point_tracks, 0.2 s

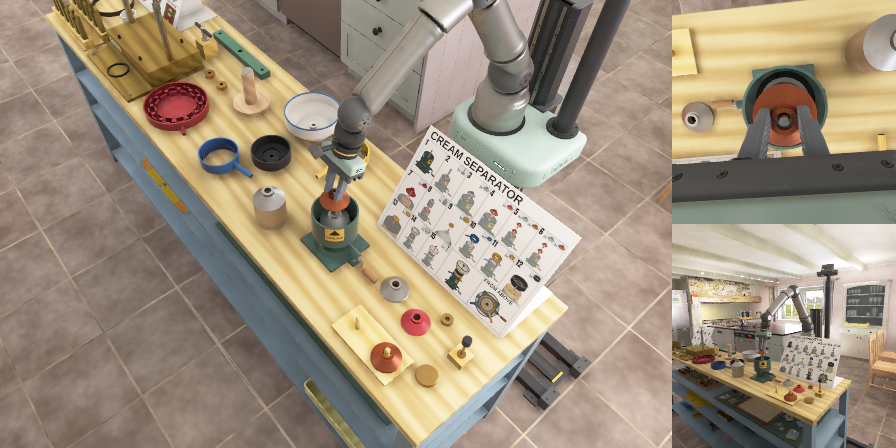R -5 -80 1348, -21 71 67, -62 -63 47, 27. Base. Camera 2049, 0 -60 -80
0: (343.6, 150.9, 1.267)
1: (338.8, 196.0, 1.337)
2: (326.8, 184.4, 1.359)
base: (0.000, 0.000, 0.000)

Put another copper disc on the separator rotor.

0: (343.5, 158.9, 1.288)
1: (335.3, 199.5, 1.364)
2: (330.3, 194.6, 1.373)
